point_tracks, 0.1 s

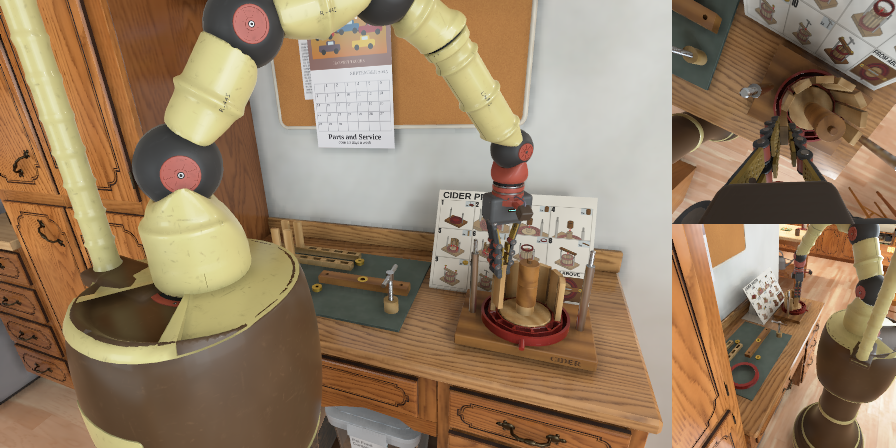R 384 98 959, 8 92 39, 99 -11 6, 11. Base. Camera 699, -9 -92 -39
0: (504.3, 217.7, 0.912)
1: (493.7, 266.0, 0.958)
2: (506.6, 264.4, 0.960)
base: (0.000, 0.000, 0.000)

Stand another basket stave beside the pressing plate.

0: (503.2, 224.3, 0.919)
1: (493.6, 271.8, 0.965)
2: (504.9, 270.3, 0.967)
